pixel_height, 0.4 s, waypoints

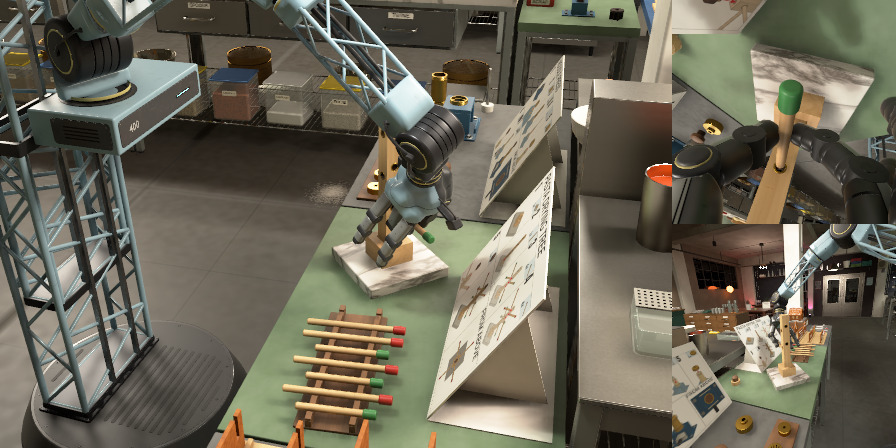R 133 714 1219, -1 85 52, -86 26 -44, 6, tips 0 -15 175, 30 93 177, 0 14 178, -30 105 172. Camera 872, -1 50 86, 100 2 0

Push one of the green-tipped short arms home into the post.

R410218157500499500494t500509496i500501500m500484493r500496502
